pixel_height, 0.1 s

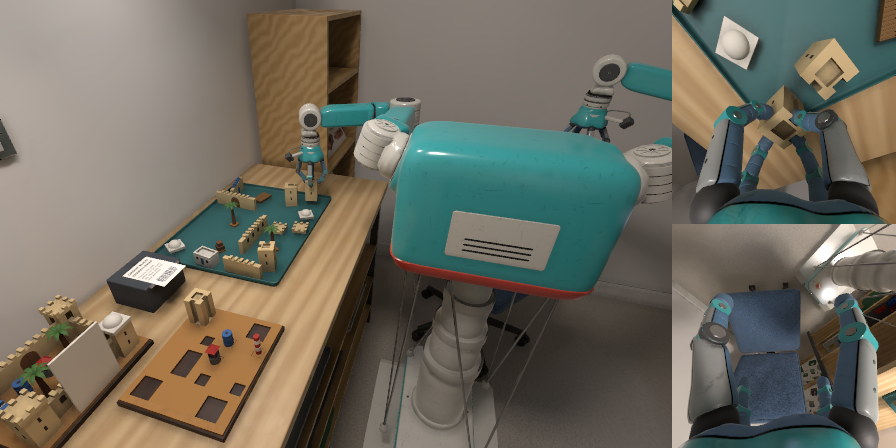R 678 371 957, 0 100 0, -96 0 27, 126, tips 0 -73 123, 72 0 123, 0 72 123, -72 0 123. L -77 539 1104, -1 100 0, -100 -1 2, 29, tips 0 17 123, 25 0 123, 0 -25 123, -18 0 123. Base. Camera 632, 1 54 84, 100 -1 0

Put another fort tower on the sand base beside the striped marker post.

R576151260 L307168140500495500484t500488493i484500493m500517492r516500491 B500500500
